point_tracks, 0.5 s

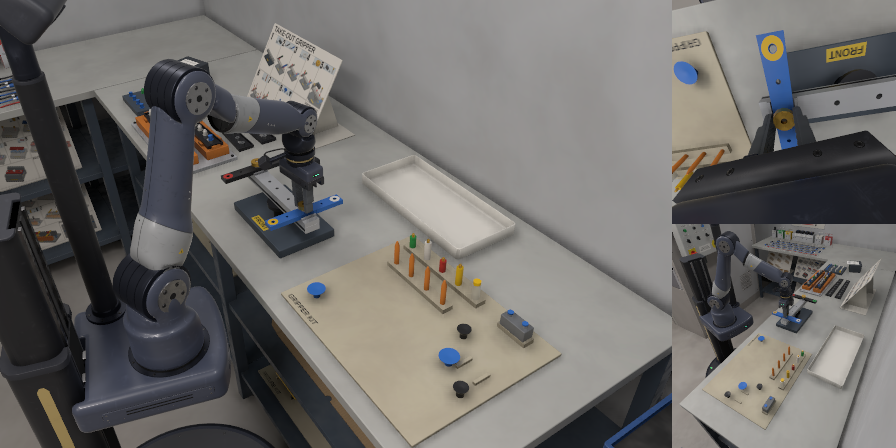R -77 -47 1495, 3 80 59, -64 -44 63, 27. Camera 972, -3 -81 -59
0: (299.5, 159.6, 1.423)
1: (308.7, 207.3, 1.480)
2: (296.7, 199.0, 1.509)

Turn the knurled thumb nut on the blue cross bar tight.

0: (299.5, 159.7, 1.424)
1: (302.3, 205.6, 1.487)
2: (303.2, 200.9, 1.503)
